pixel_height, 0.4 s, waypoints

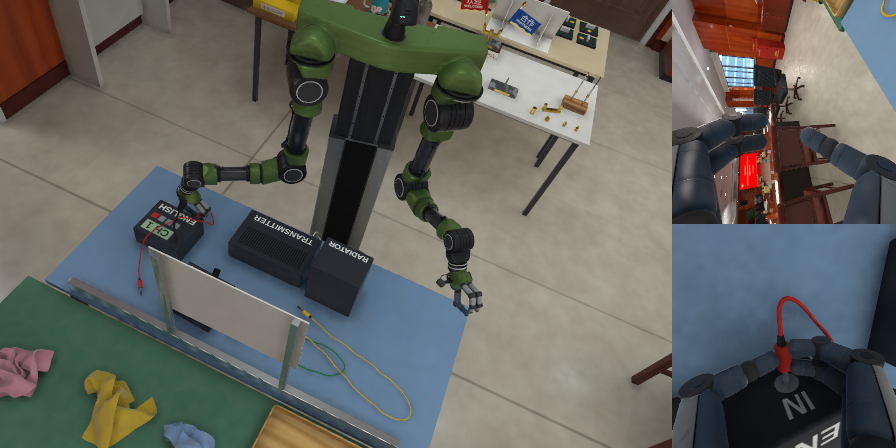R -278 1599 1211, 30 94 -16, 85 -34 -41, 8, tips 0 -13 128, 12 12 130, -12 12 130. L 645 1343 741, 28 26 -92, -8 97 25, 32, tips 0 25 130, 12 -24 131, -12 -24 130. Base. Camera 1631, 13 78 61, 99 -16 0

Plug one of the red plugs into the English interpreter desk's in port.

R196218033500501500492t500508496i500491495m500493496 L470313287501500499500t500500500i500500500m500500500 B500500500
